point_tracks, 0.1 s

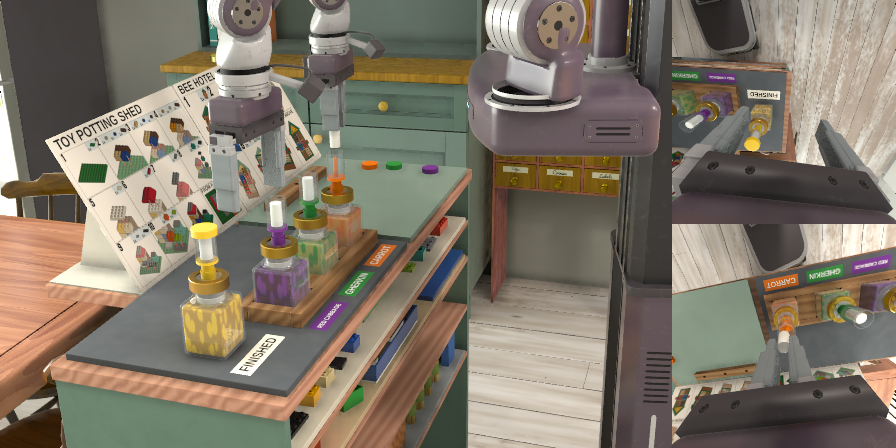R -4 -177 1639, 5 93 36, -36 35 -86, 17. L -106 -45 1190, 4 93 36, -48 33 -81, 94. Base. Camera 1534, -4 -93 -36
0: (329.4, 51.9, 1.596)
1: (336.7, 118.1, 1.655)
2: (329.1, 123.6, 1.623)
10: (244.4, 94.0, 1.147)
11: (225.1, 201.7, 1.144)
12: (275.0, 174.3, 1.237)
base: (0.000, 0.000, 0.000)

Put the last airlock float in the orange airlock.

0: (328.7, 57.1, 1.594)
1: (335.5, 123.7, 1.650)
2: (329.1, 128.4, 1.624)
10: (244.0, 93.9, 1.148)
11: (224.7, 201.5, 1.145)
12: (274.7, 174.1, 1.237)
